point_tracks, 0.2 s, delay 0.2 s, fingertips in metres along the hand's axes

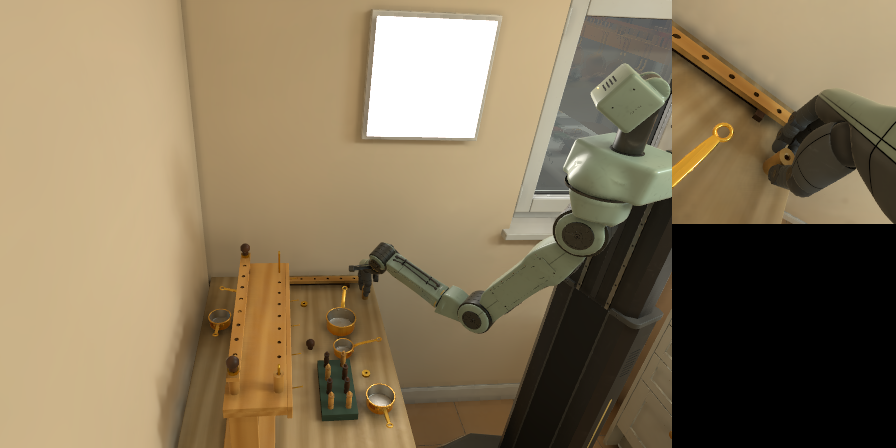R 108 238 1788, -6 86 50, -9 -51 86, 16, tips 20 38 149, 30 73 150, 8 74 150, -14 49 74. Base. Camera 1147, 5 -86 -51
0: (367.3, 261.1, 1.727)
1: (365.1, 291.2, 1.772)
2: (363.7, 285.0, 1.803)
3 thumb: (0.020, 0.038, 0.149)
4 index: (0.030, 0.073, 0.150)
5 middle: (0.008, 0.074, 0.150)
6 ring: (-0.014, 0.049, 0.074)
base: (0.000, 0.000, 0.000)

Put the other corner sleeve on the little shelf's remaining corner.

0: (365.4, 253.8, 1.706)
1: (363.3, 284.1, 1.753)
2: (361.7, 278.2, 1.782)
3 thumb: (0.020, 0.040, 0.148)
4 index: (0.031, 0.073, 0.149)
5 middle: (0.008, 0.073, 0.150)
6 ring: (-0.014, 0.049, 0.075)
